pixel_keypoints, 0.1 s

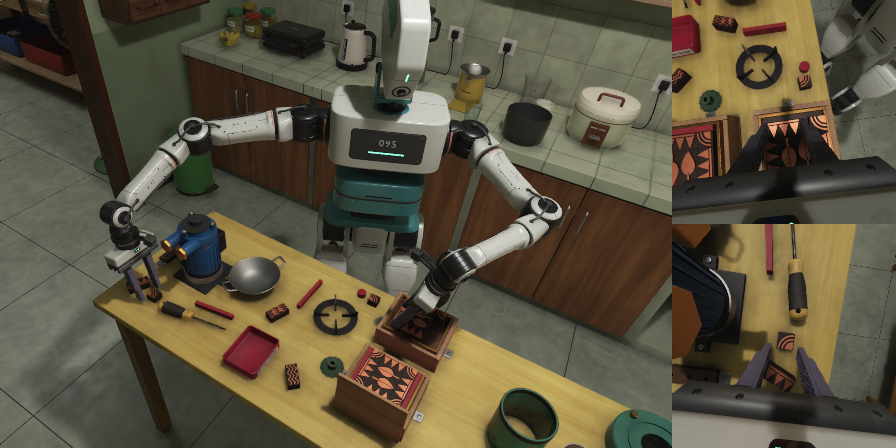R -535 187 1320, 8 82 57, -51 53 -68, 47. L 177 241 1236, -39 57 73, 50 -53 68, 59. Base. Camera 1056, 7 -76 -65

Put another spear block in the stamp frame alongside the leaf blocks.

R299547500317591490310600510 L588603500572616504558651496 B500500500
